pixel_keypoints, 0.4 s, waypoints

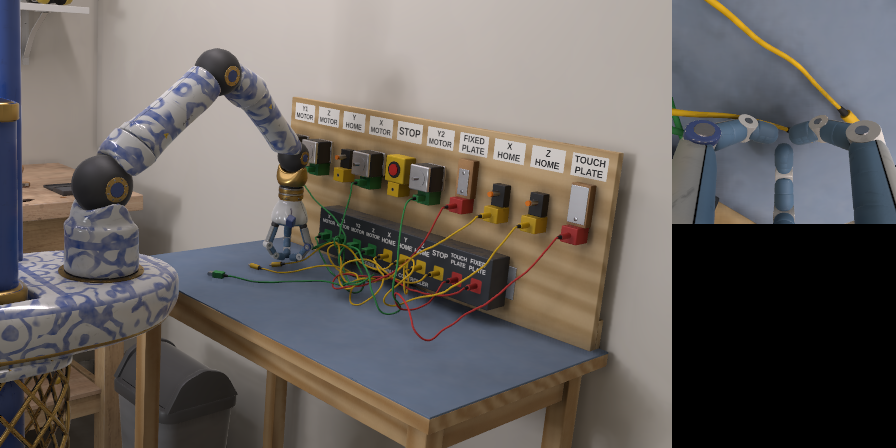R -118 85 2057, -8 97 22, -90 -16 40, 12, tips 0 -15 132, 12 7 131, -12 7 131. Base. Camera 582, 7 -97 -23

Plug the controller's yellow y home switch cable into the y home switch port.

R455494501459569500444565502t500498501i502501502m498501502 B500500500
